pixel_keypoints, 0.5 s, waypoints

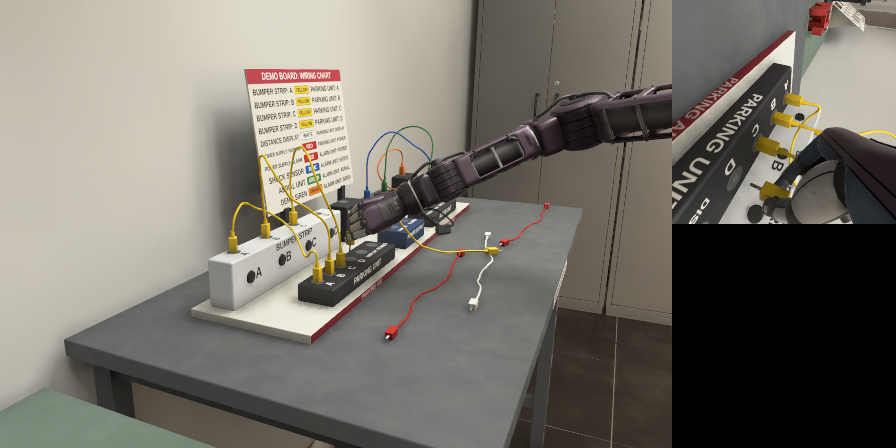R 32 24 1074, -61 38 70, -67 23 -71, 2, tips 14 29 105, 13 50 105, 6 37 53, -8 37 47, -18 35 43. Base. Camera 396, -1 -97 -26

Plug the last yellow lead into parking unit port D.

R559492501519524501514527505t501512497i501489496m500500500r500499500l500499501 B500500500
